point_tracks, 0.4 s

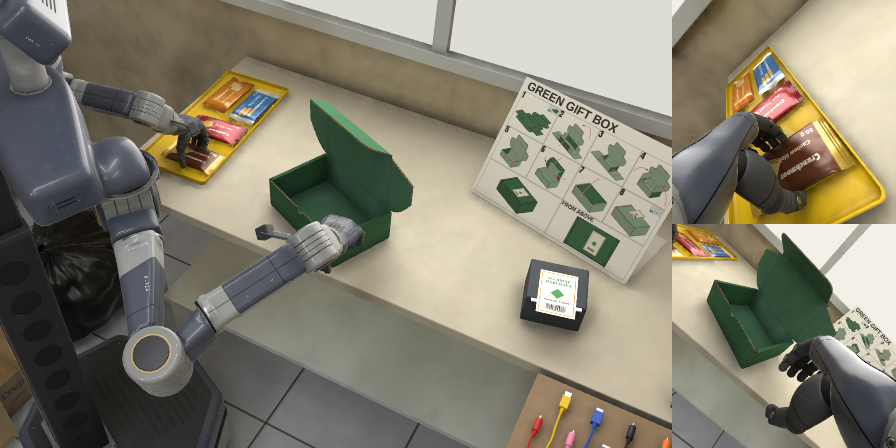R -7 60 1492, 5 55 83, 32 -80 51, 47, tips 15 16 124, 21 78 125, 4 78 125, -13 78 121, -28 80 109. L -359 -177 1932, -1 70 71, -46 63 -63, 68, tips 15 -4 124, 21 -87 125, 4 -88 125, -12 -88 122, -28 -83 109. Base. Camera 1263, 2 -71 -71
0: (328.0, 219.3, 1.392)
1: (325.9, 268.0, 1.475)
2: (336.9, 239.9, 1.509)
3: (0.015, 0.016, 0.124)
4: (0.021, 0.078, 0.125)
5: (0.004, 0.078, 0.125)
6: (-0.013, 0.078, 0.121)
7: (-0.028, 0.080, 0.109)
10: (186.3, 114.2, 1.847)
11: (182.0, 162.7, 1.905)
12: (202.3, 142.8, 1.960)
13: (0.015, -0.004, 0.124)
14: (0.021, -0.087, 0.125)
15: (0.004, -0.088, 0.125)
16: (-0.012, -0.088, 0.122)
17: (-0.028, -0.083, 0.109)
base: (0.000, 0.000, 0.000)

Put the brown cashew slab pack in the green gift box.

0: (328.1, 219.2, 1.393)
1: (326.0, 267.8, 1.475)
2: (336.9, 239.9, 1.509)
3: (0.015, 0.017, 0.124)
5: (0.005, 0.078, 0.125)
6: (-0.012, 0.079, 0.121)
10: (184.9, 101.2, 1.823)
11: (182.3, 148.9, 1.885)
12: (199.3, 132.7, 1.931)
13: (0.016, -0.021, 0.124)
14: (0.021, -0.077, 0.125)
15: (0.004, -0.082, 0.125)
16: (-0.012, -0.086, 0.122)
17: (-0.028, -0.082, 0.109)
